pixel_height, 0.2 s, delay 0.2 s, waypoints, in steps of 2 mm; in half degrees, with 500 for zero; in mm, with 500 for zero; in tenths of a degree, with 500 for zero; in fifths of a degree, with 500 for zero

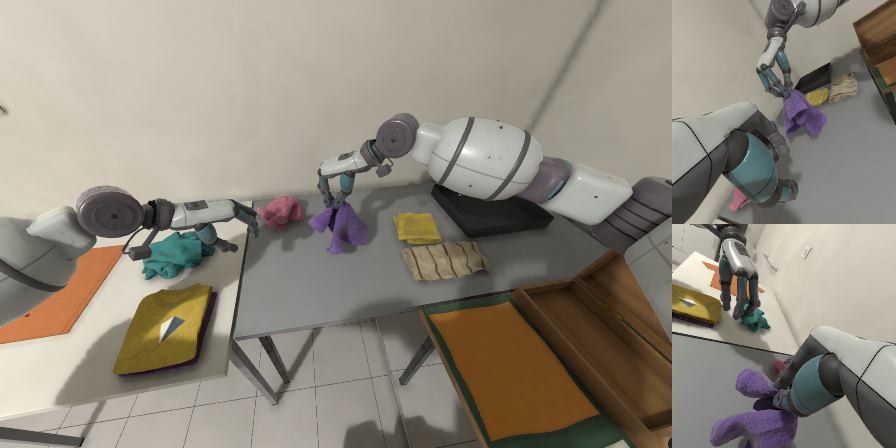R -12 385 524, -15 99 5, -93 -16 34, 0, tips 21 45 154, 30 65 155, 6 63 154. L -246 421 409, 24 95 21, -73 31 -61, 40, tips 21 -28 153, 30 -88 155, 6 -88 154. Base. Head -10 42. Camera 1415, 0 67 74, 100 0 0

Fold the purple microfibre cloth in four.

R332207505501501502500t505541482i498474487m501489494 L241238497500500500501t500500500i500501500m500500501 B500500500 E500500
